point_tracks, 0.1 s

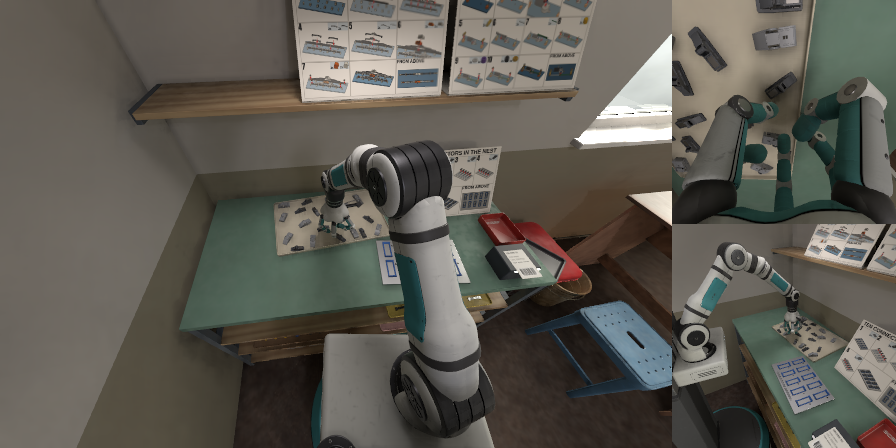R -6 20 911, 0 64 76, -63 60 -50, 33, tips 0 -25 146, 25 -8 108, 14 20 146, -14 20 146, -25 -9 108. Base. Camera 794, 0 -64 -77
0: (333.5, 207.3, 0.819)
1: (337.7, 224.0, 0.924)
2: (329.5, 231.9, 0.897)
3: (0.000, -0.025, 0.146)
4: (0.025, -0.008, 0.108)
5: (0.014, 0.020, 0.146)
6: (-0.014, 0.020, 0.146)
7: (-0.025, -0.009, 0.108)
base: (0.000, 0.000, 0.000)

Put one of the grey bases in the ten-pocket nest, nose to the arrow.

0: (338.2, 205.6, 0.825)
1: (341.9, 222.4, 0.930)
2: (333.8, 230.2, 0.903)
7: (-0.026, -0.008, 0.109)
